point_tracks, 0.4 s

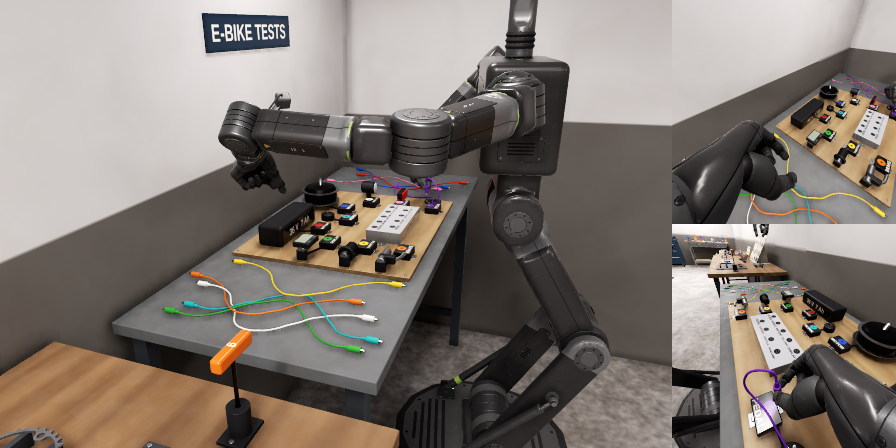R 303 -129 1744, 27 95 -14, -88 18 -44, 0, tips 16 36 124, 17 57 125, 7 45 63, -10 43 56, -22 41 51. L -126 -81 1090, 46 63 62, 62 26 -74, 10, tips 15 -29 125, 15 -64 126, 6 -44 74, -10 -40 66, -21 -39 60. Base. Camera 1421, -2 -94 -35
0: (414.1, 151.7, 1.761)
1: (426.8, 184.4, 1.748)
2: (422.0, 185.3, 1.739)
3: (0.016, 0.036, 0.124)
4: (0.017, 0.057, 0.125)
5: (0.007, 0.045, 0.063)
6: (-0.010, 0.043, 0.056)
7: (-0.022, 0.041, 0.051)
10: (242.6, 143.6, 1.015)
11: (279.1, 186.4, 1.079)
12: (271.5, 183.5, 1.101)
13: (0.015, -0.029, 0.125)
14: (0.015, -0.064, 0.126)
15: (0.006, -0.044, 0.074)
16: (-0.010, -0.040, 0.066)
17: (-0.021, -0.039, 0.060)
base: (0.000, 0.000, 0.000)

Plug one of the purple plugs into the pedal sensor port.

0: (409.9, 155.0, 1.754)
1: (425.2, 186.9, 1.749)
2: (421.3, 188.1, 1.737)
3: (0.022, 0.067, 0.110)
4: (0.022, 0.029, 0.111)
5: (0.007, 0.045, 0.062)
6: (-0.010, 0.042, 0.056)
10: (242.6, 143.5, 1.015)
11: (279.1, 186.4, 1.079)
12: (271.4, 183.4, 1.101)
17: (-0.021, -0.039, 0.059)
